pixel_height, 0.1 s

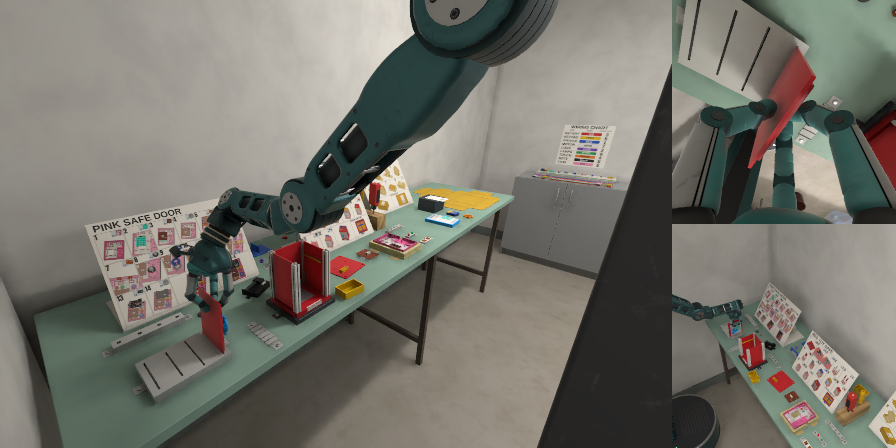R -287 434 614, -5 100 -5, 68 7 73, 7, tips 0 -17 152, 8 5 151, -7 4 152. Base. Camera 559, 0 35 94, 100 -1 0

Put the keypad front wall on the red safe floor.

R212302128500500500493t500514493i486492491m516490489 B500500500
